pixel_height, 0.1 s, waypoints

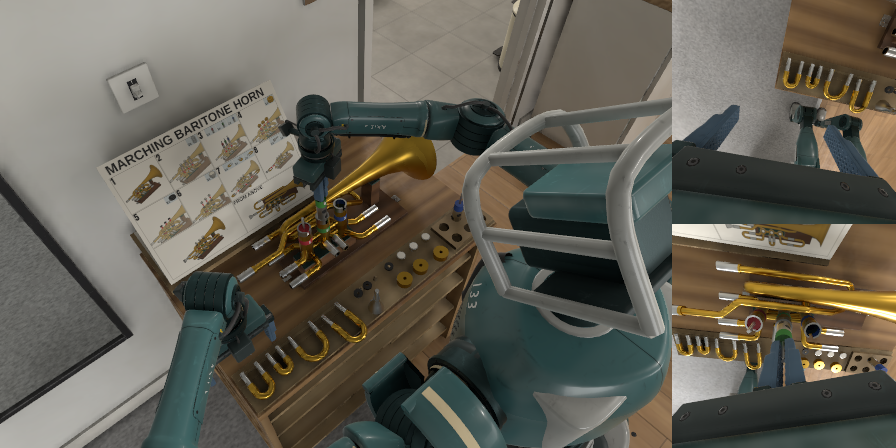R -57 798 688, 0 100 0, 50 0 87, 5. L -184 790 327, 0 100 1, 77 0 64, 110. Base. Camera 1037, -2 80 60, 100 3 0

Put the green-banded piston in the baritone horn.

R320197222500501500495 L239355248499500500500 B500500500
